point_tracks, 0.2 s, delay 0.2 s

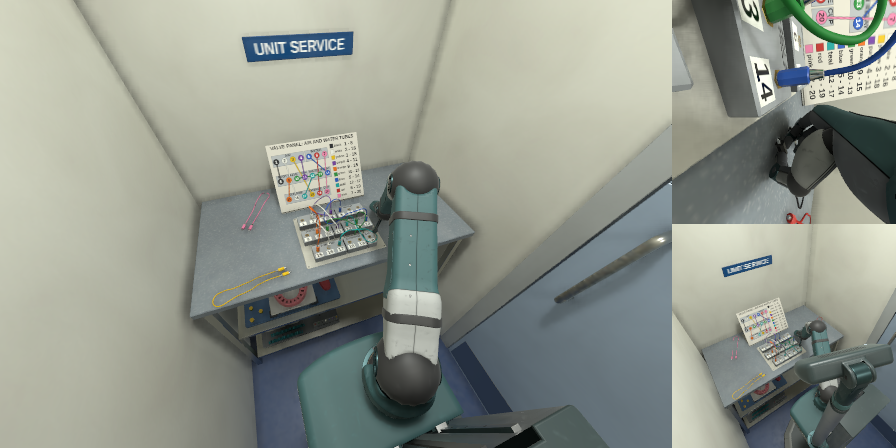R 219 -42 1051, 50 33 80, -52 -63 58, 1, tips 18 35 106, 19 58 108, 6 44 69. Base. Head -19 47. Camera 740, 0 -68 -73
0: (372.2, 203.8, 0.955)
1: (383.1, 215.3, 1.045)
2: (380.2, 212.6, 1.057)
3: (0.018, 0.035, 0.106)
4: (0.019, 0.058, 0.108)
5: (0.006, 0.044, 0.069)
base: (0.000, 0.000, 0.000)
head: (-0.327, 0.820)

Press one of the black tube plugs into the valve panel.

0: (374.6, 200.8, 0.953)
1: (382.0, 217.0, 1.040)
2: (379.9, 214.2, 1.052)
3: (0.018, 0.036, 0.105)
4: (0.019, 0.055, 0.106)
5: (0.006, 0.045, 0.065)
